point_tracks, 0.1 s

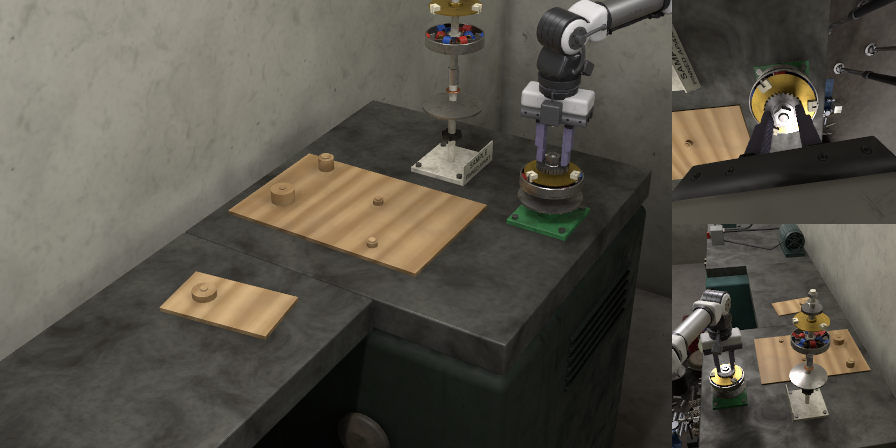R 370 -117 1825, 4 85 53, 89 21 -40, 32. Base. Camera 1856, -3 -85 -52
0: (557.4, 90.0, 1.762)
1: (537.7, 151.7, 1.835)
2: (567.2, 157.2, 1.815)
base: (0.000, 0.000, 0.000)

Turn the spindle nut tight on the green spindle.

0: (556.8, 89.4, 1.763)
1: (536.3, 152.9, 1.831)
2: (567.1, 154.9, 1.821)
